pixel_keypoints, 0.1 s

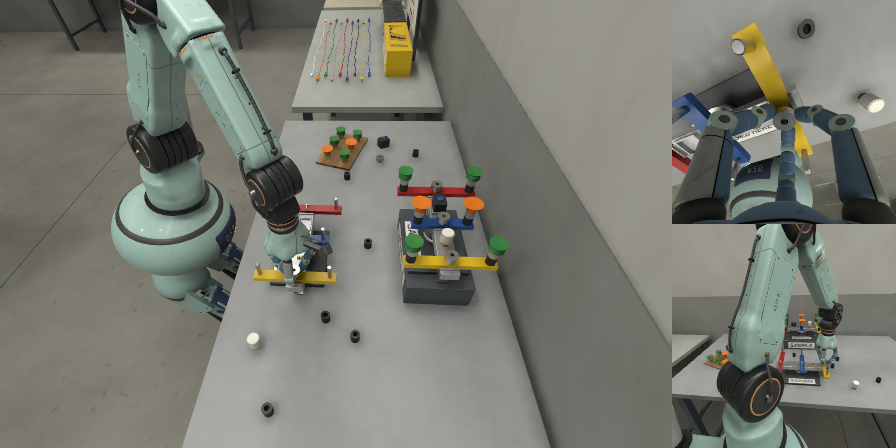R -94 103 767, 4 69 72, -84 41 -35, 24, tips 0 -20 146, 15 14 146, -13 14 146. Base. Camera 723, -3 -69 -73

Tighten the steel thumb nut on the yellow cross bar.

R449514500467559502447575499t500499499i502500499m499500500 B500500500
